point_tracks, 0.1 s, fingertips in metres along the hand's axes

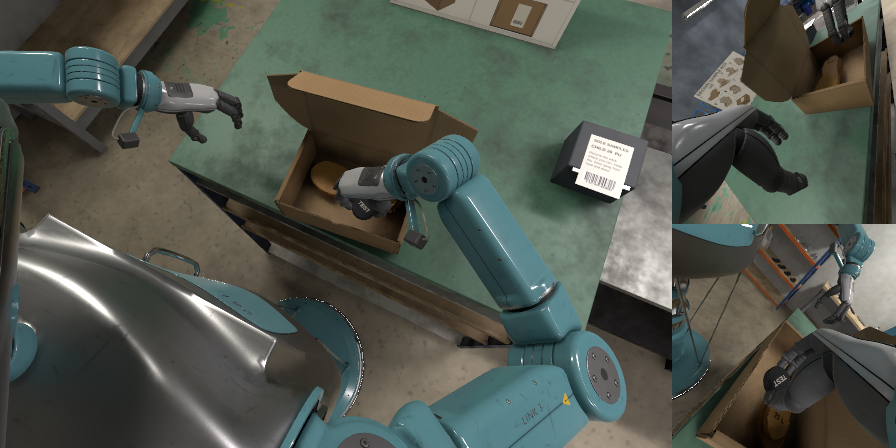R 48 -31 648, 9 31 95, -92 -34 20, 37, tips 16 19 125, 21 71 125, 4 71 126. L -232 -187 709, 13 31 94, -90 43 -1, 60, tips 15 -9 124, 21 -84 125, 5 -84 125. Base. Camera 707, -8 -33 -94
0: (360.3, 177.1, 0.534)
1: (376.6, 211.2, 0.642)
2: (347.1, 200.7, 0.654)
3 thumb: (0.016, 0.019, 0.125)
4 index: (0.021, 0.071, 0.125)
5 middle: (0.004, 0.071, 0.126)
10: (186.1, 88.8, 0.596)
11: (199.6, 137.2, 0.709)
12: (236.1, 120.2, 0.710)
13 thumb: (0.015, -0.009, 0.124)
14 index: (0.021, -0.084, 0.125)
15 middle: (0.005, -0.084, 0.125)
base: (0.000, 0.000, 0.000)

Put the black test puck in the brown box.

0: (360.6, 187.9, 0.572)
1: (372.2, 216.9, 0.682)
2: (351.9, 209.6, 0.690)
3 thumb: (0.017, 0.035, 0.122)
4 index: (0.021, 0.061, 0.123)
5 middle: (0.004, 0.065, 0.124)
10: (186.1, 88.7, 0.596)
11: (199.5, 137.2, 0.709)
12: (236.2, 120.1, 0.710)
13 thumb: (0.015, -0.010, 0.124)
14 index: (0.021, -0.083, 0.125)
